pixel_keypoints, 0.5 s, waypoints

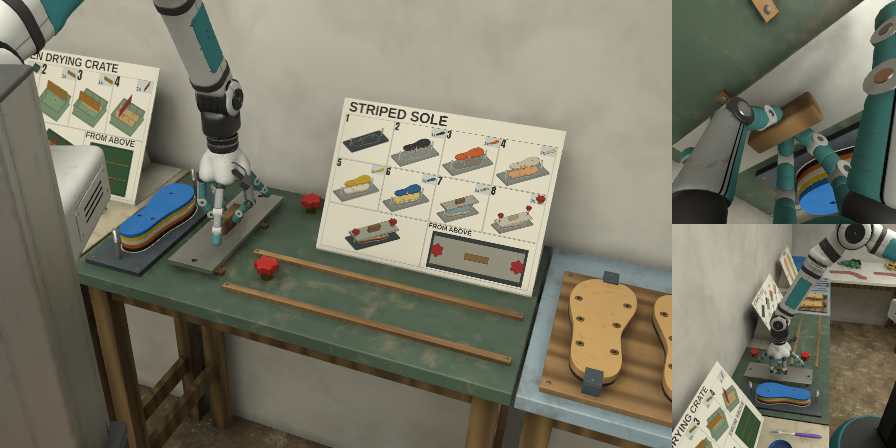R -216 -18 1414, -1 85 52, -93 -20 31, 19, tips 0 -16 146, 106 -34 135, 9 16 146, -9 16 146, -103 -33 138. Base. Camera 767, 1 -85 -52

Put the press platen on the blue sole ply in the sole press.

R388392493398475495387471491t500522485i487504508m491481488r509480488l503501502
